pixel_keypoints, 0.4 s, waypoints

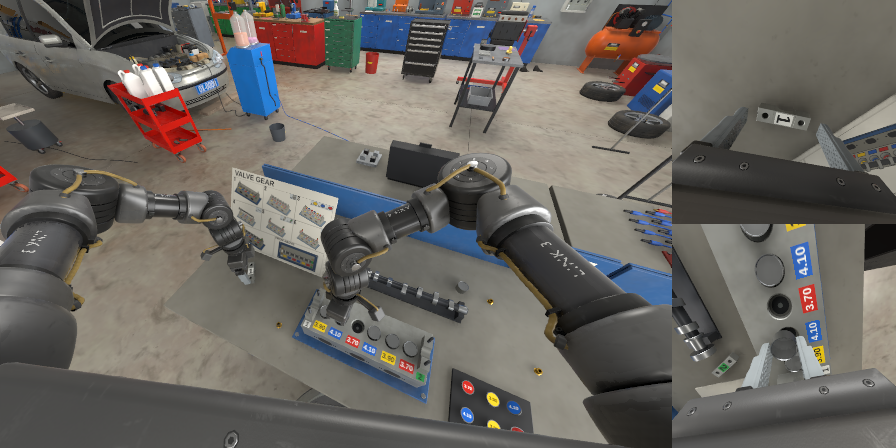R 22 239 610, 0 66 75, -42 68 -60, 34. L -312 155 793, 1 66 75, -19 -74 65, 96. Base. Camera 737, 0 -66 -75

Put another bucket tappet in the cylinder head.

R504606503507622498501645506 L400534499412544500410586500 B500500500
